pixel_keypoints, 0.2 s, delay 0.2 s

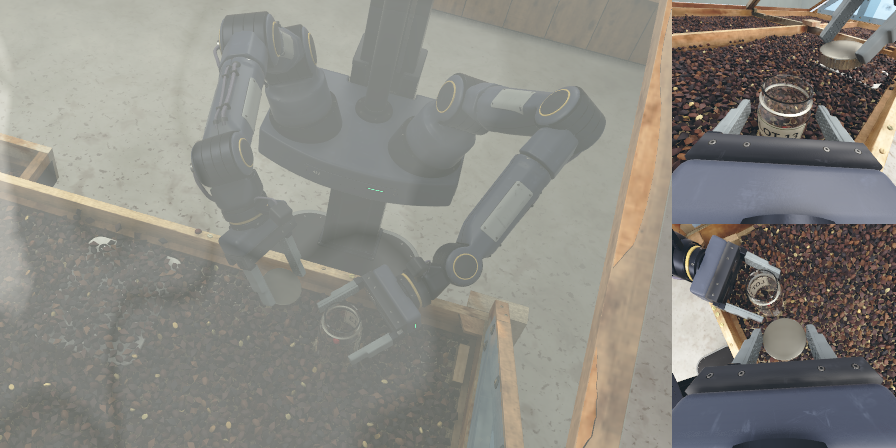R -83 91 1177, 35 82 46, -60 57 -56, 63. L 7 171 1225, -87 47 -16, -48 -72 50, 95. Camera 1113, 12 -63 -77

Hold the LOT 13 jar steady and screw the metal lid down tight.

R458531499511592492490642494 L566603500492630492515684509
